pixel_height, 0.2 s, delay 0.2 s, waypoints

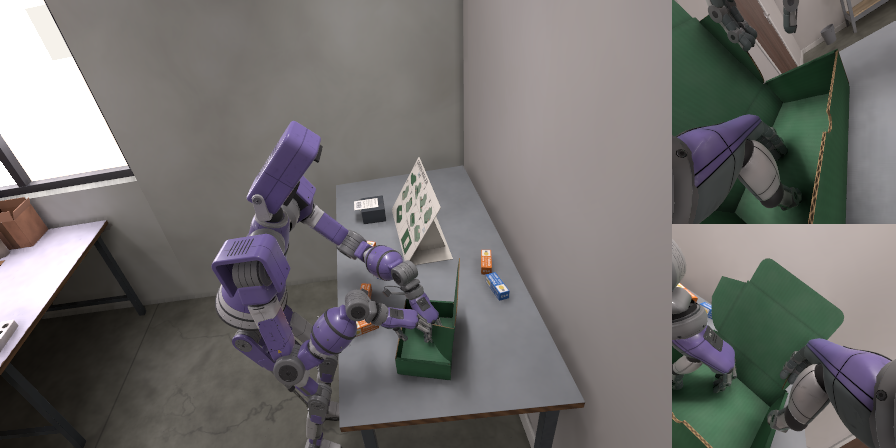R 54 1070 875, 27 96 -2, 96 -27 -8, 49, tips 15 15 124, 21 79 125, 4 79 125, -13 80 121. L 102 1209 996, 6 100 2, -47 1 88, 52, tips 16 -12 124, 21 -81 125, 4 -79 125, -13 -79 121. Base. Camera 1226, -10 58 81, 98 17 0

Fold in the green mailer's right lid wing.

R414334155500500501501t500501500i500501500m500500500 L425333004501500500482t496492500i502500501m500501500r500500500 B500500500
